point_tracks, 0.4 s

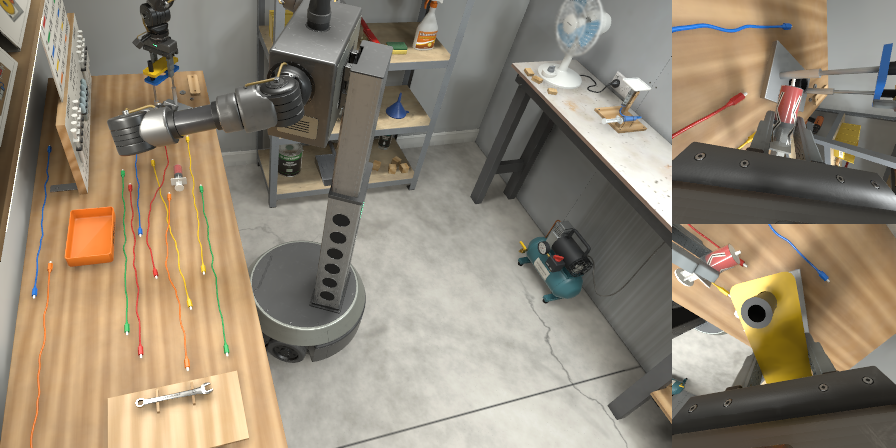R -611 -543 1786, -12 68 73, -91 -36 18, 51. L -583 -362 1755, -23 -17 96, 34 -94 -9, 27. Base. Camera 2050, 12 -68 -73
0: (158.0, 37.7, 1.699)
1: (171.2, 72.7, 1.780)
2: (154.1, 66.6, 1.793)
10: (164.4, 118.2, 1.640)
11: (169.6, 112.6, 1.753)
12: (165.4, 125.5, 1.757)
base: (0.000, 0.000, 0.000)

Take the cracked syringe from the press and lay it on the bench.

0: (158.1, 37.6, 1.699)
1: (170.0, 72.1, 1.781)
2: (155.5, 67.0, 1.792)
10: (148.8, 111.9, 1.641)
11: (159.5, 126.0, 1.761)
12: (149.2, 131.2, 1.748)
